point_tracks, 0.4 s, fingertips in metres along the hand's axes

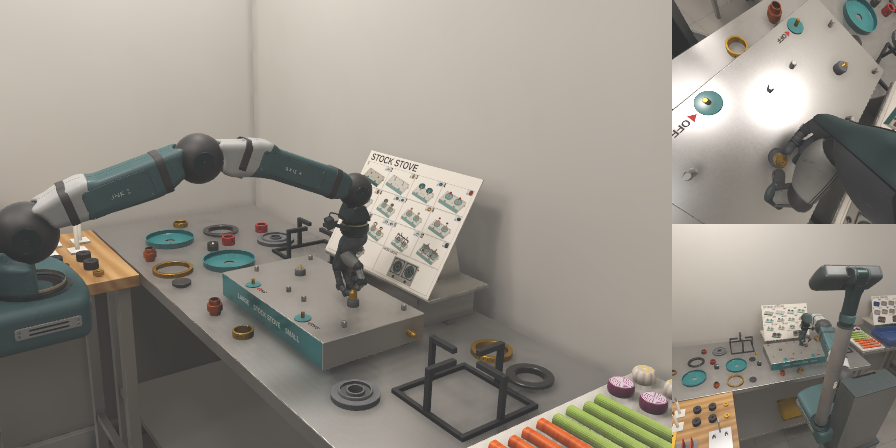R 45 159 1532, 31 92 -26, -42 38 83, 14, tips 17 26 107, 18 68 107, 7 43 74. Base. Camera 695, 1 -96 -29
0: (338.5, 244.5, 1.563)
1: (358.3, 291.6, 1.518)
2: (351.5, 296.1, 1.546)
3 thumb: (0.017, 0.026, 0.107)
4 index: (0.018, 0.068, 0.107)
5 middle: (0.007, 0.043, 0.074)
base: (0.000, 0.000, 0.000)

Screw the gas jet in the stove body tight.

0: (323.6, 250.9, 1.517)
1: (361.1, 289.0, 1.531)
2: (348.9, 296.7, 1.541)
4 index: (0.018, 0.067, 0.107)
